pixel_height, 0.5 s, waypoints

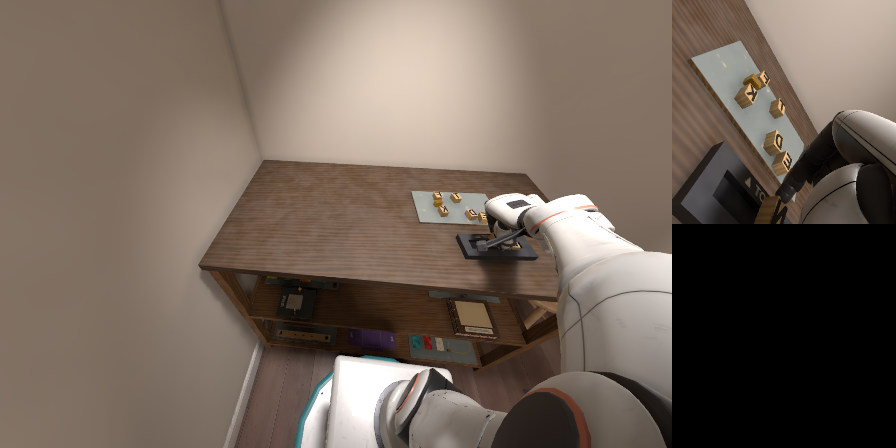R 464 486 421, 41 90 13, 1 -15 99, 15, tips 21 41 176, 21 91 178, 9 64 89, -15 61 79, -31 60 72. Base. Camera 546, 0 72 70, 100 0 0

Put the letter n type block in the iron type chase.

R500237052502500499485t502512497i502488497m500500500r500501500l501499501 B500500500
